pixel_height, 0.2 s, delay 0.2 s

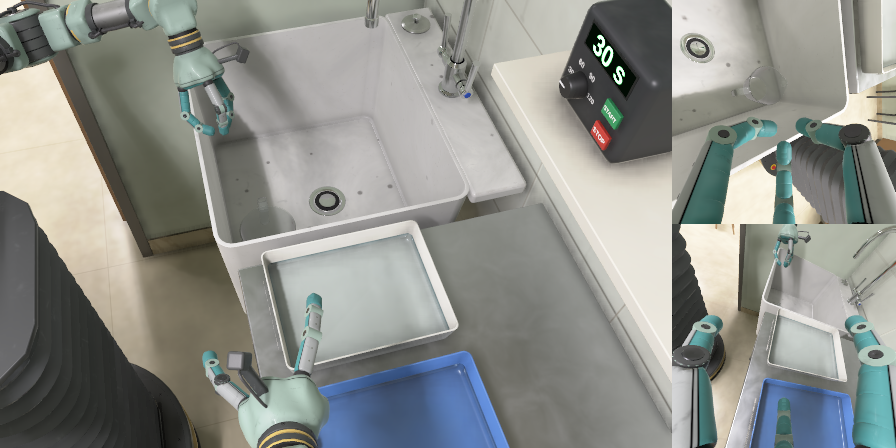R -58 716 297, -12 54 83, 99 8 10, 142, tips 0 -82 147, 71 41 147, -71 41 147. L -210 884 828, 30 82 -49, 47 -57 -68, 23, tips 0 24 144, 15 -9 143, -15 -9 143. Camera 1255, 1 82 57, 100 -1 0

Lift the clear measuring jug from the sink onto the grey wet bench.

R279356539500500500500 L237138329489472529522t500506502i511494504m489494504
